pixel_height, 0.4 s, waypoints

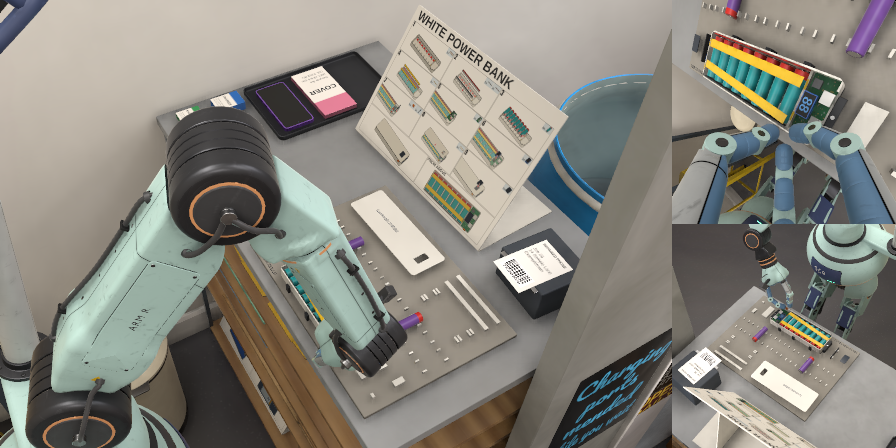R -4 1000 646, -19 82 54, 30 57 -77, 12, tips 0 -14 147, 13 7 146, -12 7 147. Base. Camera 1062, 0 74 67, 100 0 0

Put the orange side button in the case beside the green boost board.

R333342046500501502501t500500500i500500500m500500500 B500500500
